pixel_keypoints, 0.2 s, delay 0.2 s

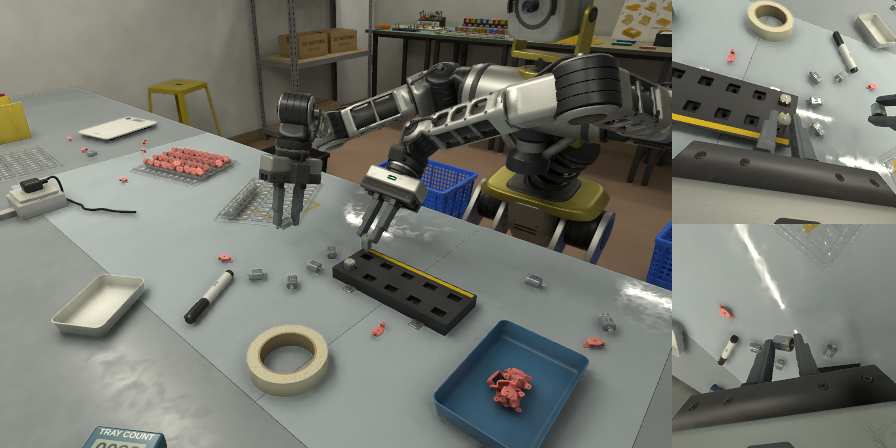R -97 -10 890, -12 97 20, 82 -2 58, 27. L 61 17 833, -48 86 -14, -76 -33 56, 18. Base. Camera 486, -2 -88 -48

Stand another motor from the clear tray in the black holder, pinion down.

R456399501445491510454491492 L562441511528521505536527517 B500500500
